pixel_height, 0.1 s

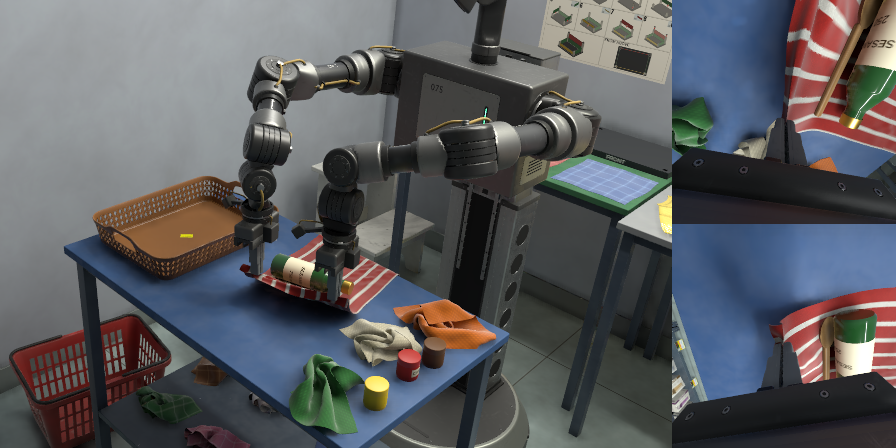R -115 867 1420, 2 100 -4, 44 3 90, 2. L 54 867 1337, -1 100 -3, 44 3 90, 2. Base. Camera 947, 3 47 88, 100 -7 0

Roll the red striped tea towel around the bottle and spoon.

R258261092497500499498 L335285093499500500498 B500500500
